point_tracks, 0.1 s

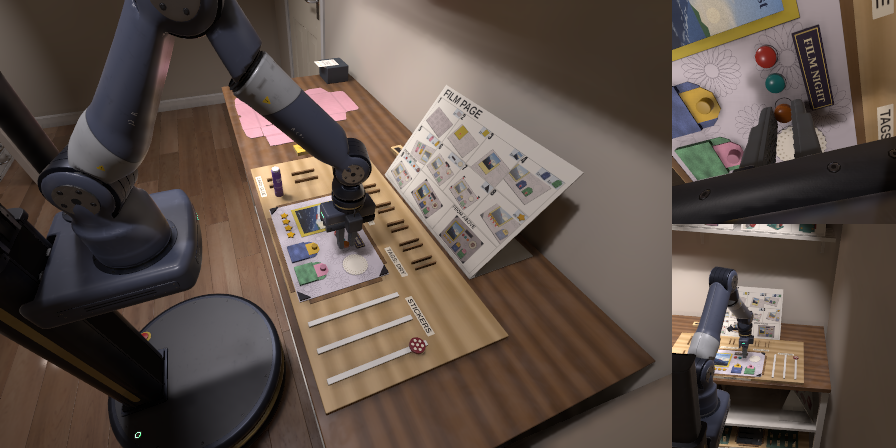R 23 41 728, -1 70 72, 94 -24 26, 16. Base. Camera 594, 1 -70 -72
0: (347.0, 202.8, 0.642)
1: (337.7, 242.5, 0.723)
2: (352.0, 238.5, 0.733)
base: (0.000, 0.000, 0.000)

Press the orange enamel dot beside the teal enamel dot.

0: (347.2, 202.6, 0.642)
1: (338.5, 242.2, 0.723)
2: (351.5, 238.5, 0.732)
